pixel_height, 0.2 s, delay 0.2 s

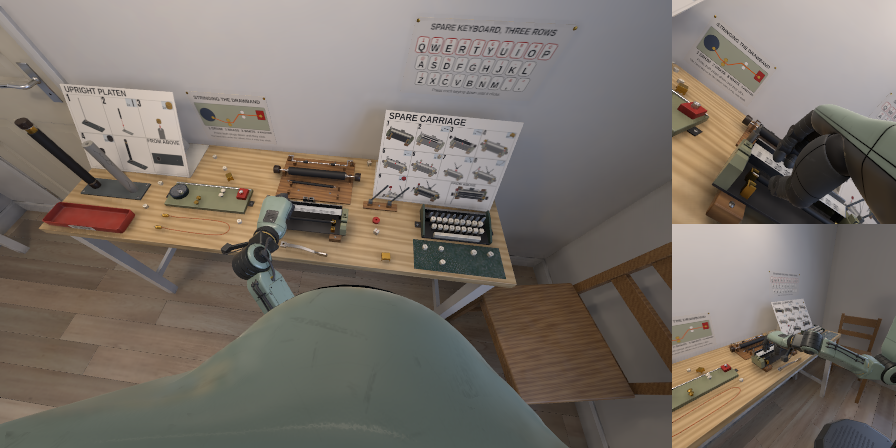R -173 675 476, 11 85 52, 13 -53 84, 20, tips 20 35 149, 31 73 150, 9 76 150, -14 50 68. Base. Camera 758, 0 84 54, 100 0 0

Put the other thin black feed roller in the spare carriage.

R283194112483529510499t500501500i500502500m500499500r500498511 B500500500
